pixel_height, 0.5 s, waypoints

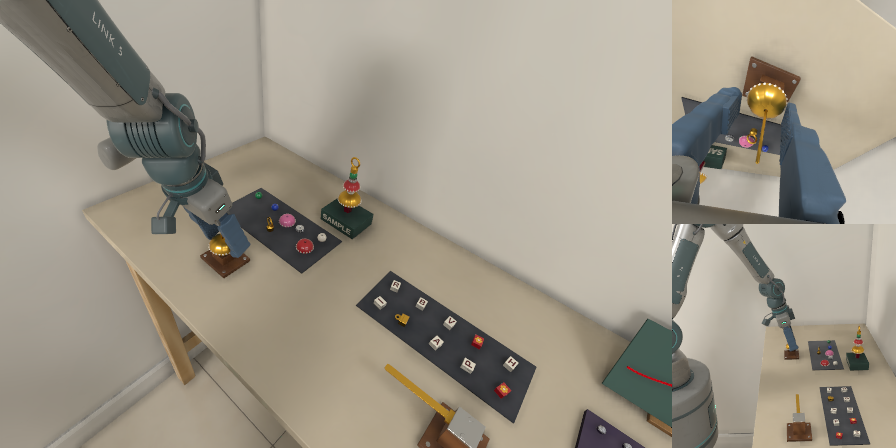R -173 446 457, 9 95 29, -84 -9 54, 52. Camera 503, 7 66 74, 99 -10 0

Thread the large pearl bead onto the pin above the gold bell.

R213194136500502501495
